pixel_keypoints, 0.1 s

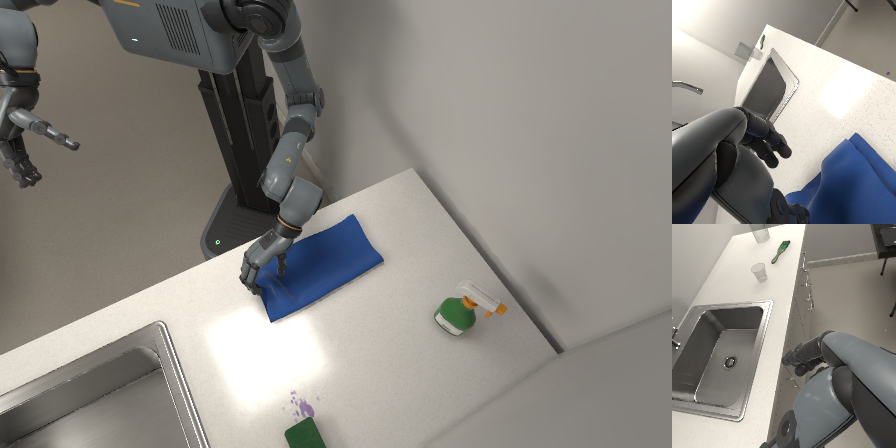R -535 -114 760, 55 76 34, -83 53 15, 96, tips 17 -13 122, 29 106 124, 6 107 125, -18 107 121. L -162 122 960, 3 77 64, 86 -34 37, 52, tips 17 -12 124, 27 -81 124, 6 -81 125, -16 -81 121. Camera 1890, 3 -48 -88

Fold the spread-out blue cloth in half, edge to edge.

R160324500 L423519499444568498417584501t500500500i500500500m500501499r500500500
